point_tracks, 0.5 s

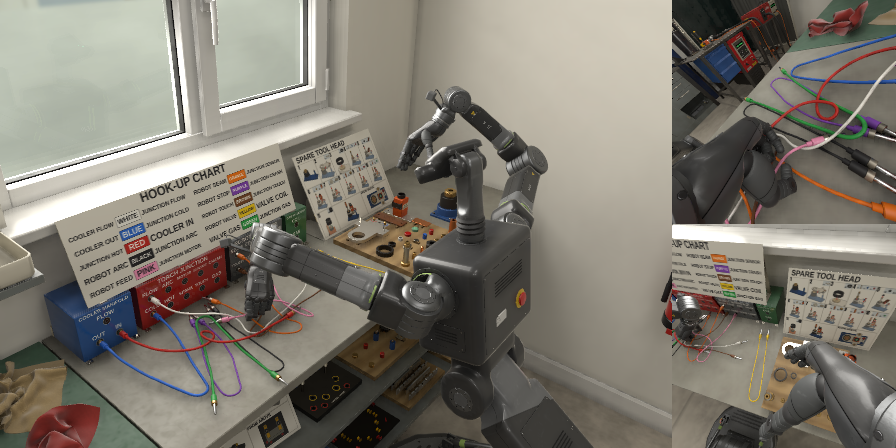R 239 -180 1716, -16 97 -16, -71 0 70, 96, tips 15 -12 123, 21 106 124, 4 106 125, -13 107 122, -28 104 102. L -240 249 1558, -24 88 42, -18 -46 87, 8, tips 18 -31 106, 18 -64 108, 6 -44 74, -10 -40 66, -22 -39 60. Base. Camera 974, 2 -88 -47
0: (420.7, 124.9, 1.735)
1: (431.1, 161.5, 1.675)
2: (399.8, 164.2, 1.757)
3: (0.015, -0.012, 0.123)
4: (0.021, 0.106, 0.124)
5: (0.004, 0.106, 0.125)
6: (-0.013, 0.107, 0.122)
7: (-0.028, 0.104, 0.102)
10: (254.7, 277.9, 1.508)
11: (246.4, 311.8, 1.571)
12: (246.9, 318.0, 1.546)
13: (0.018, -0.031, 0.106)
14: (0.018, -0.064, 0.108)
15: (0.006, -0.044, 0.074)
16: (-0.010, -0.040, 0.066)
17: (-0.022, -0.039, 0.060)
base: (0.000, 0.000, 0.000)

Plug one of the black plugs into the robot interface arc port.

0: (420.6, 124.9, 1.735)
1: (431.1, 161.6, 1.675)
2: (399.7, 164.2, 1.757)
10: (254.7, 278.1, 1.509)
11: (246.5, 312.6, 1.568)
12: (246.8, 317.3, 1.550)
13: (0.018, -0.035, 0.106)
14: (0.019, -0.059, 0.108)
16: (-0.010, -0.040, 0.065)
17: (-0.021, -0.039, 0.059)
